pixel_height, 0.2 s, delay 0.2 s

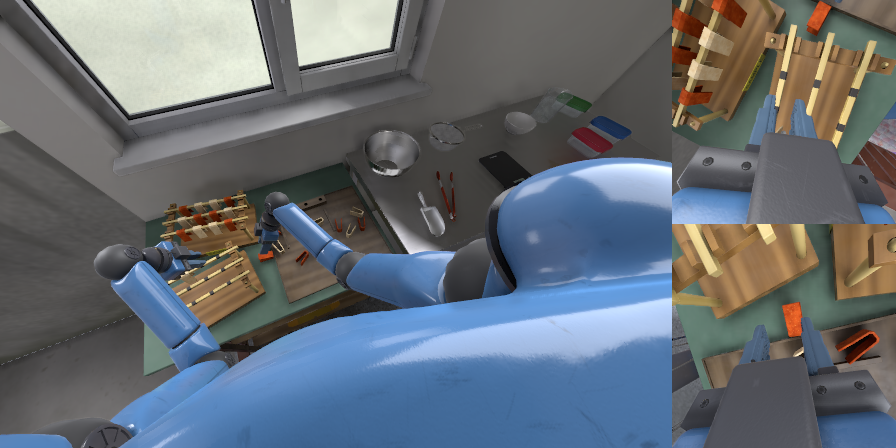R -274 770 354, -40 88 -24, -31 12 94, 40. L -433 660 256, 14 92 38, 58 23 -78, 21. Base. Camera 877, 0 86 50, 100 0 0

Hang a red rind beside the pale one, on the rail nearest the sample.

R255251072519496484500 L196259217500500500500 B500500500
